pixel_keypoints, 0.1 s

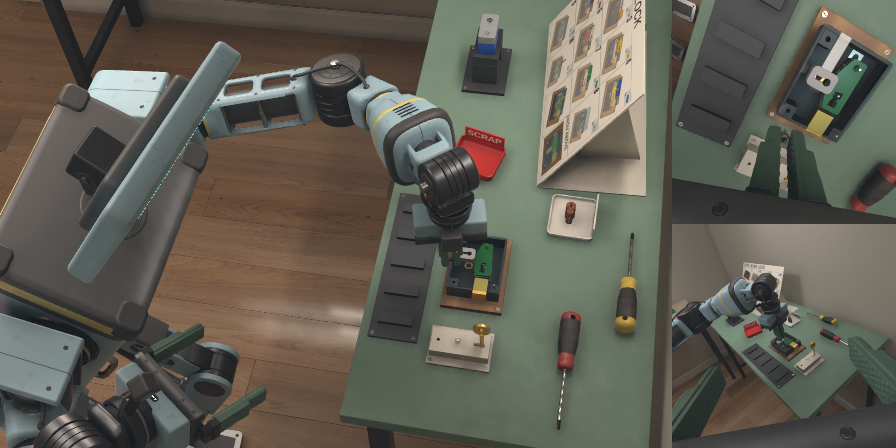R -135 171 1254, 73 -40 56, 67 56 -48, 110. L 185 54 1676, 10 59 80, 99 -8 -7, 8. Base. Camera 2355, -9 -58 -81

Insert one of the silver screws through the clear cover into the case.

R307782500 L619443525625508524613511523 B500500500
